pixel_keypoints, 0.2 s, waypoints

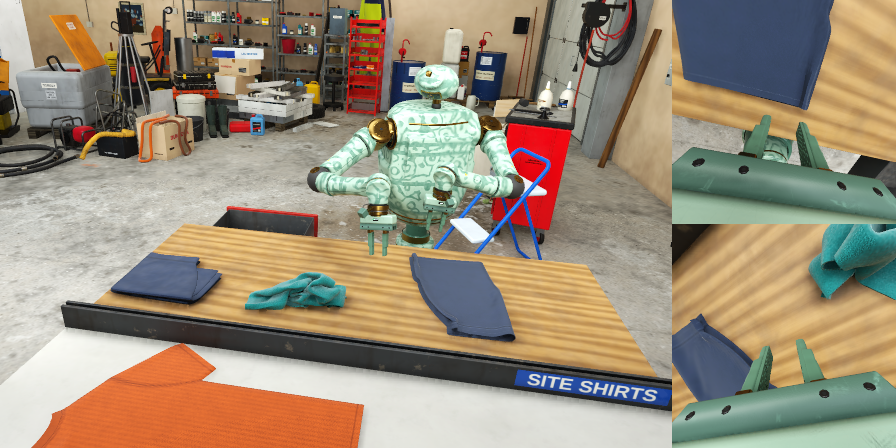R 137 90 1598, 1 99 11, -90 -4 44, 34. L 366 13 1831, -13 91 40, -99 -15 2, 36. Base. Camera 1697, 3 -91 -40

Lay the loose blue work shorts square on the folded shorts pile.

R541485500 L603459500 B534578366
